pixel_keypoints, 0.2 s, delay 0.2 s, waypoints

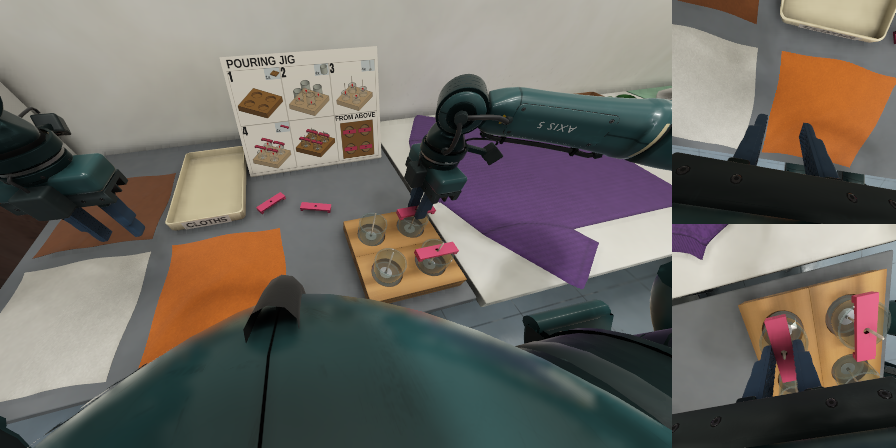R 171 -33 471, -1 62 78, 23 76 -61, 22. L -345 10 355, 0 62 78, 98 -15 13, 39. Base. Head -12 52. Camera 446, 0 -62 -78

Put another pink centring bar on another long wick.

R598407510576469504583487513 L205415500304503500263512501 B500500500 E501500
